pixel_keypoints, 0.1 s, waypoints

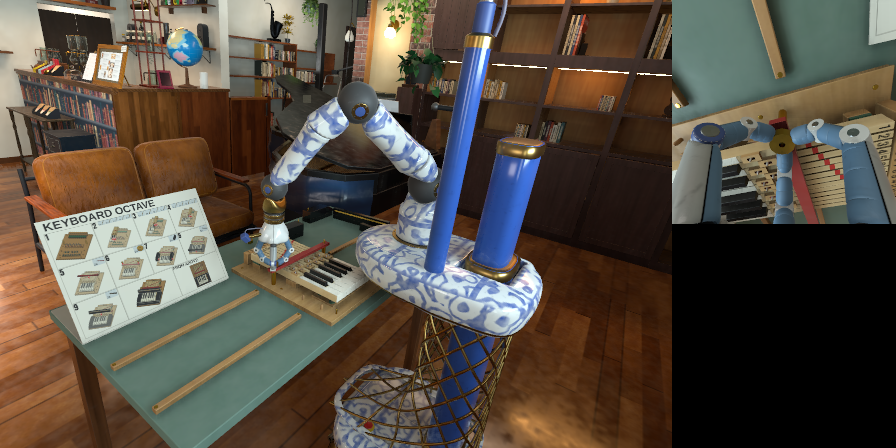R -190 128 1151, -8 92 39, -12 -40 91, 20, tips 0 -19 132, 13 9 132, -16 10 132. Base. Camera 650, 8 -92 -38

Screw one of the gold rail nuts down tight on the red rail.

R437507499435564505439558493t500508495i490494493m511492492 B500500500
